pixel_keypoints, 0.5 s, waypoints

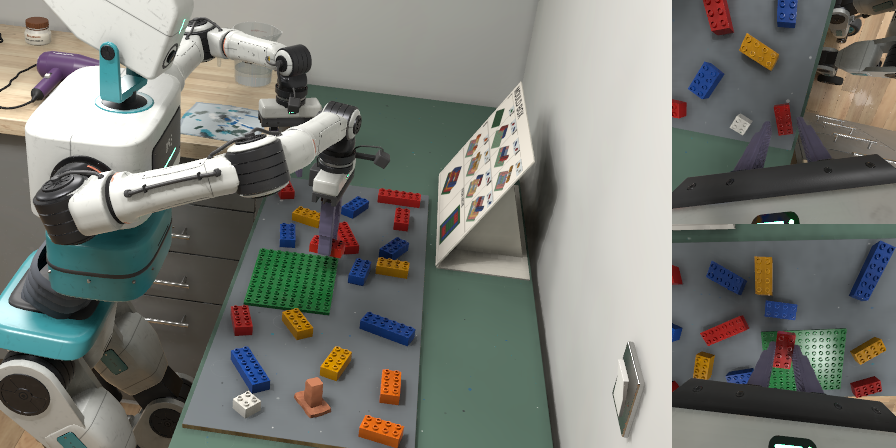R -16 37 1830, -9 86 50, -27 46 -85, 30. L -112 -118 2110, -9 86 50, -96 5 -26, 48. Base. Camera 1024, 9 -86 -50

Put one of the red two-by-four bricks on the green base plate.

R482459518478530515476546520 L453346500432420500465419500 B500500500
